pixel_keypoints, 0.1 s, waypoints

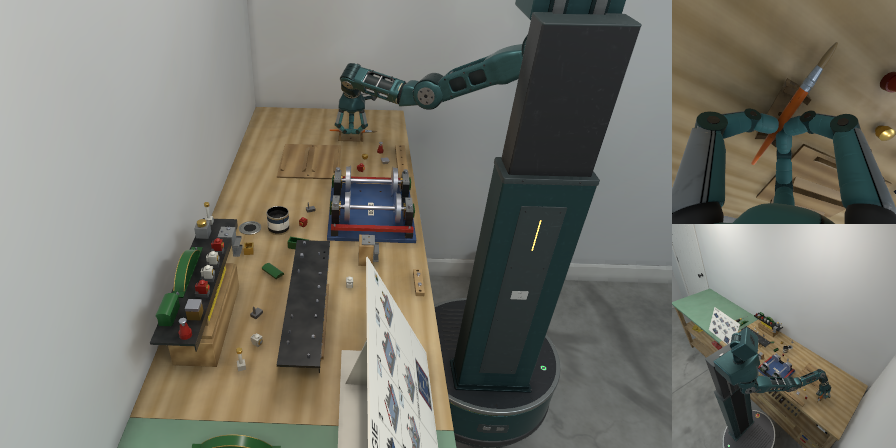R 53 -321 1880, -1 81 58, -4 58 -81, 5, tips 0 -16 136, 8 4 137, -7 4 137. Base. Camera 854, 1 -81 -58

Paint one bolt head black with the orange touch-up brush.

R513310484512358482512361487t500505498i494497496m506497496 B500500501
